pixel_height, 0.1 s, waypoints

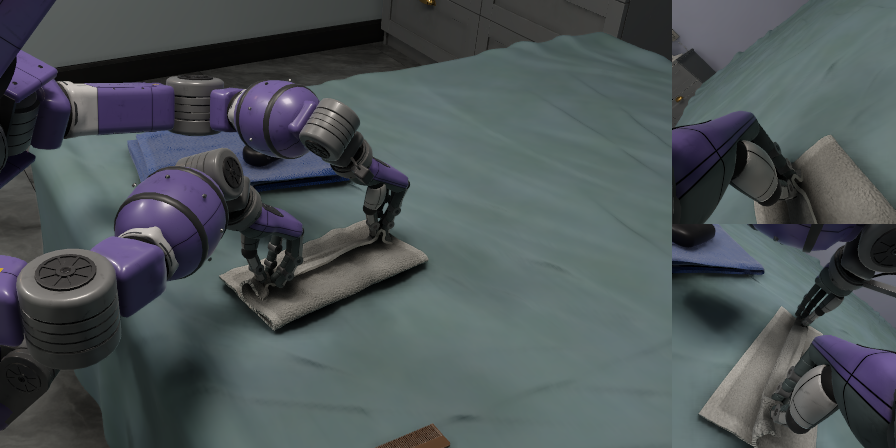R -64 727 1005, -1 100 -1, 80 1 60, 1, tips 16 34 124, 21 49 125, 4 49 126, -12 47 122. L 109 726 1138, 0 100 0, -80 0 -59, 1, tips 14 -32 125, 21 -48 125, 4 -49 124, -13 -47 122. Camera 767, 3 54 84, 100 -5 0

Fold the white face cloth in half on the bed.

R264275027500500500499t501510497i499491497m500495498r500500500 L376229028500498501499t502485496i500506497m500501499r500499500
